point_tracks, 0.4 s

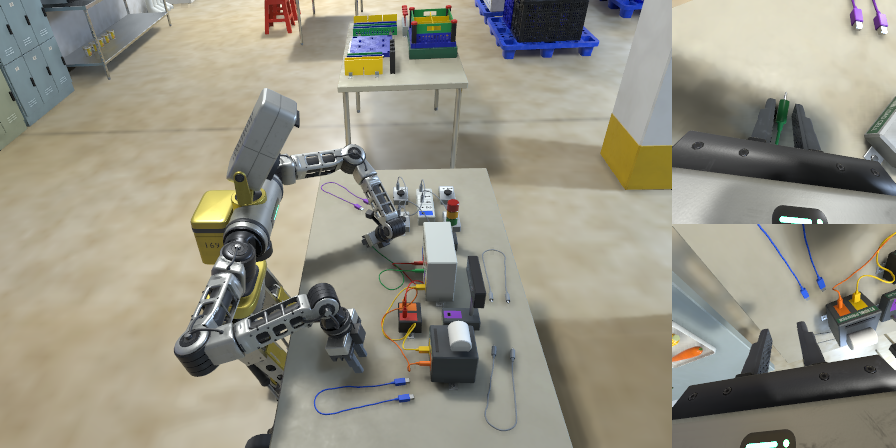R 56 320 1181, 39 75 53, 23 -64 73, 34. L 120 60 1878, -36 22 91, 83 -38 42, 23. Base. Camera 1208, -7 -80 -60
0: (338.8, 326.6, 1.117)
1: (356.4, 369.2, 1.161)
2: (360.9, 349.8, 1.201)
10: (381.6, 232.7, 1.770)
11: (371.8, 236.8, 1.888)
12: (362.6, 241.3, 1.869)
base: (0.000, 0.000, 0.000)

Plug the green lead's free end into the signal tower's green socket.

0: (338.8, 326.7, 1.117)
1: (356.4, 369.2, 1.161)
2: (360.9, 349.9, 1.201)
10: (381.4, 233.7, 1.772)
11: (371.9, 237.8, 1.890)
12: (362.6, 242.4, 1.872)
